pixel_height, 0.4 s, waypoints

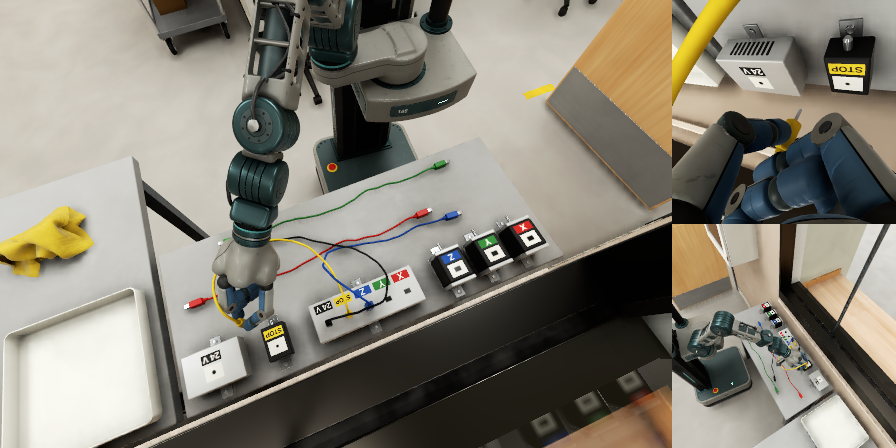R -194 576 63, -25 70 -67, 82 -20 -53, 7, tips 0 -5 156, -17 0 122, 0 21 159, 23 0 94. Base. Camera 717, -4 92 38, 100 4 0

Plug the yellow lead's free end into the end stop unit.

R265334104501485511493t500514492i492500486m500477488r501500504 B500500500
